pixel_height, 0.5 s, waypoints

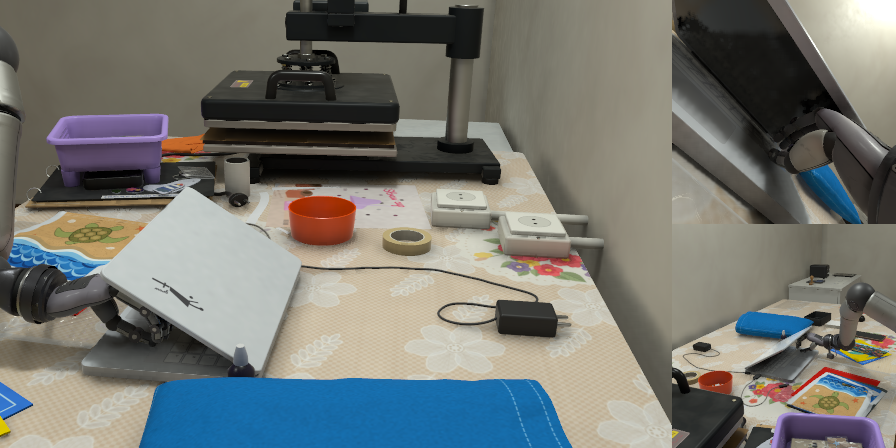R -197 400 704, 70 71 -8, 70 -71 -8, 10, tips 13 30 103, 18 52 105, 3 52 106, -10 53 102. Camera 430, 1 35 94, 100 -2 0

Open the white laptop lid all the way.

R156338021500500500510t499489503i499500500m500500500r500500500
